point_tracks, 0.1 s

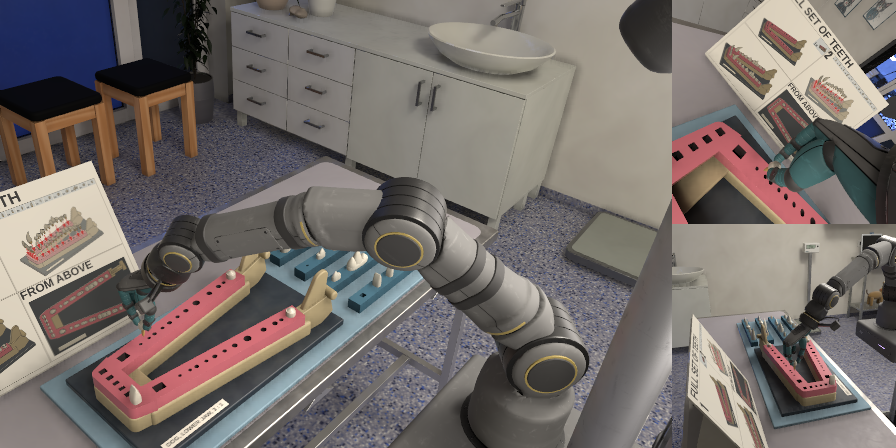R -312 155 974, -6 84 54, -84 -34 43, 3, tips 13 27 104, 14 48 106, 5 37 57. Base. Camera 1608, 7 -84 -54
0: (130.9, 259.3, 0.909)
1: (145.0, 322.9, 0.969)
2: (134.7, 317.0, 0.979)
3: (0.013, 0.027, 0.104)
4: (0.014, 0.048, 0.106)
5: (0.005, 0.037, 0.057)
base: (0.000, 0.000, 0.000)

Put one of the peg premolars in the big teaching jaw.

0: (127.8, 263.1, 0.907)
1: (141.0, 326.1, 0.968)
2: (132.2, 321.0, 0.976)
3: (0.013, 0.032, 0.103)
4: (0.014, 0.043, 0.104)
5: (0.005, 0.037, 0.056)
